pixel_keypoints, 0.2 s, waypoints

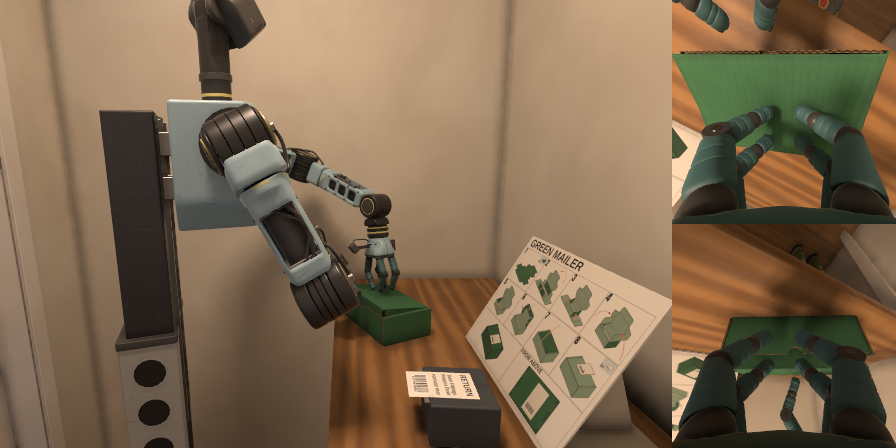R 38 200 1030, 52 76 38, -41 -17 90, 22, tips 19 -19 131, 19 19 131, -19 20 131, -19 -19 131. L 128 169 1109, 9 100 3, -41 1 91, 21, tips 19 19 131, 19 -19 131, -19 -19 131, -19 19 131. Base. Camera 1260, -1 -98 -19

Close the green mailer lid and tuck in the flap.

R488563485516620481508611488t500500500i500500500m500500500r500500500 L540533501540595504549599497t500501500i500500500m500499500r500501500 B500500500
